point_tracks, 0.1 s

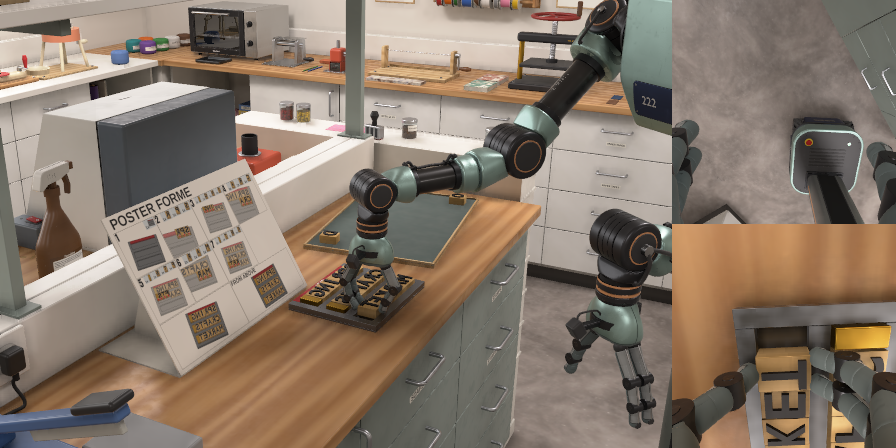R 68 156 1625, 0 93 36, -88 -18 45, 37, tips 0 -28 145, 12 27 147, -12 27 147. L 391 239 1200, 0 93 36, -41 -33 85, 126, tips 0 75 145, 12 -74 147, -12 -74 147. Base. Camera 760, 0 -93 -36
0: (370.6, 245.9, 1.581)
1: (382.5, 305.3, 1.612)
2: (356.4, 298.9, 1.637)
3: (0.000, -0.028, 0.145)
4: (0.012, 0.027, 0.147)
5: (-0.012, 0.027, 0.147)
10: (613.8, 313.9, 1.157)
11: (570.9, 363.9, 1.262)
12: (640.3, 414.0, 1.138)
13: (0.000, 0.075, 0.145)
14: (0.012, -0.074, 0.147)
15: (-0.012, -0.074, 0.147)
base: (0.000, 0.000, 0.000)

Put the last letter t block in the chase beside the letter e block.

0: (370.6, 245.7, 1.581)
1: (379.2, 304.3, 1.615)
2: (359.8, 299.5, 1.634)
3: (0.000, -0.020, 0.143)
4: (0.012, 0.021, 0.145)
5: (-0.012, 0.021, 0.145)
10: (613.7, 314.0, 1.157)
11: (570.9, 364.1, 1.262)
12: (640.2, 414.1, 1.138)
